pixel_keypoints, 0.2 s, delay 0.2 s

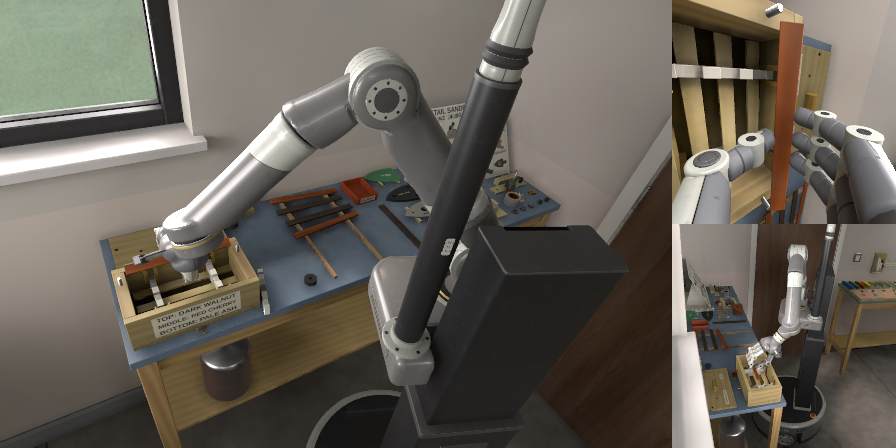R -362 70 988, -41 21 89, -34 -94 6, 18, tips 0 -23 176, 30 19 178, 0 19 178, -30 17 179. Base. Camera 866, 11 -77 -63

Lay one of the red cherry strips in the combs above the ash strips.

R352550532347564529345552528t500508497i500495499m500497499r500494498 B500500500
